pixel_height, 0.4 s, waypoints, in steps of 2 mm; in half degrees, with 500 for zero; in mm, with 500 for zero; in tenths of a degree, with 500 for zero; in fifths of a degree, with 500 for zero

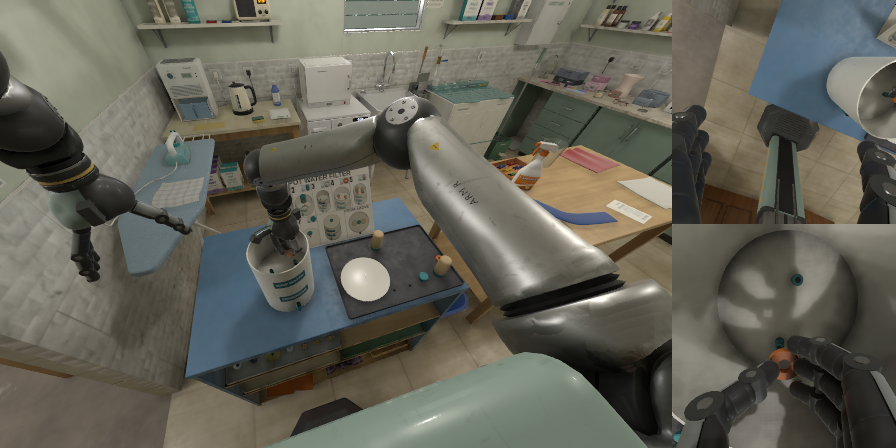R -143 557 426, 1 100 1, -73 1 69, 11, tips 0 -13 144, 23 11 146, 0 16 148, -23 11 146. L -366 331 261, -1 100 0, 81 1 59, 126, tips 0 76 145, 23 -74 147, 0 -74 147, -23 -74 147. Base. Head -16 46. Camera 1622, 0 72 69, 100 0 0

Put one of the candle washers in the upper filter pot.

R290250527500500501489t500503499i500500500m500494498r500500500 L139245645 B500500500 E503500
